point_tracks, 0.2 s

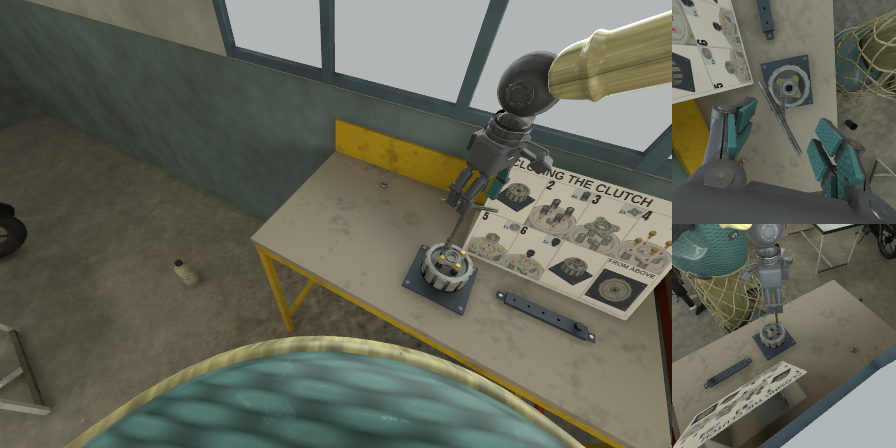R 287 -58 599, 0 63 78, -85 41 -33, 76. Base. Camera 728, 0 -63 -77
0: (497.2, 147.4, 0.506)
1: (487.6, 186.9, 0.615)
2: (455.6, 204.2, 0.583)
base: (0.000, 0.000, 0.000)

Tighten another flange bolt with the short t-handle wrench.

0: (497.0, 147.4, 0.506)
1: (477.3, 181.8, 0.625)
2: (465.6, 210.0, 0.573)
